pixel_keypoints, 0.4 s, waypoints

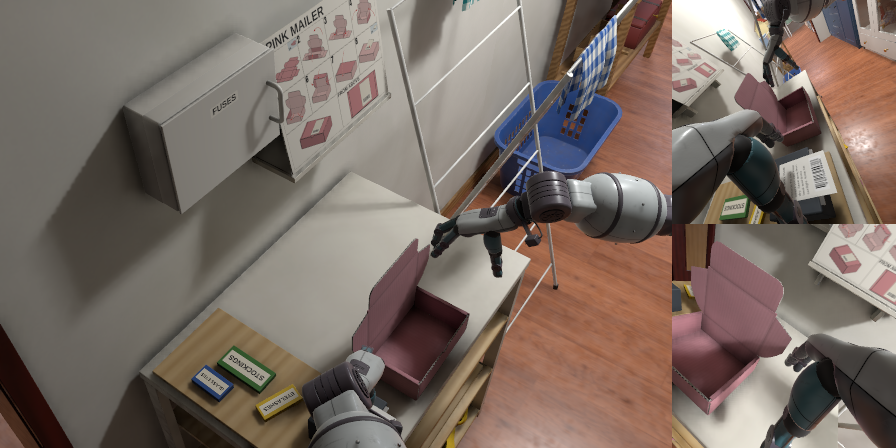R 295 81 1570, -9 72 69, -92 -33 23, 119, tips 21 -14 152, 30 129 154, 5 130 155. L 42 330 1288, -8 65 75, -33 70 -64, 119, tips 21 14 152, 30 -130 154, 5 -130 154. Base. Camera 2094, 0 -69 -73

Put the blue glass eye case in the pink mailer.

R641495500656567501602538499t500507501i500490501m500493499 L518710506503807506519713504t500493501i500507501m500508500 B500500500
